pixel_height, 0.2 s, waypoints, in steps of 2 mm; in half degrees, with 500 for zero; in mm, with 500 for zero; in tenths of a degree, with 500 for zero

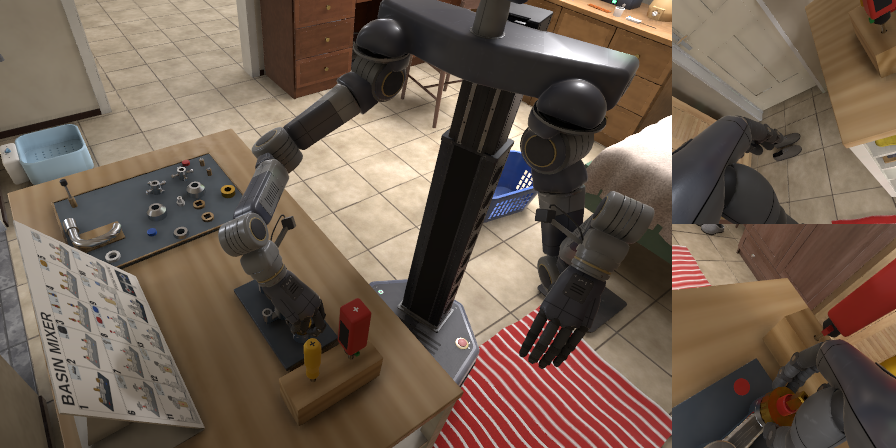R -36 786 519, -1 100 0, 87 1 -49, 32, tips 14 22 124, 24 68 125, 7 70 125, -10 40 62, -21 39 56. L 393 677 441, 0 100 0, 62 0 78, 96, tips 15 12 123, 21 -106 124, 4 -106 125, -13 -107 122, -28 -104 102. Base. Camera 1693, 3 70 72, 100 -4 0

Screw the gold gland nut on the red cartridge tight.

R301321454500549500485t503519496i498489497m500491497r500500497l500500498 L539330508500500500500 B500500500
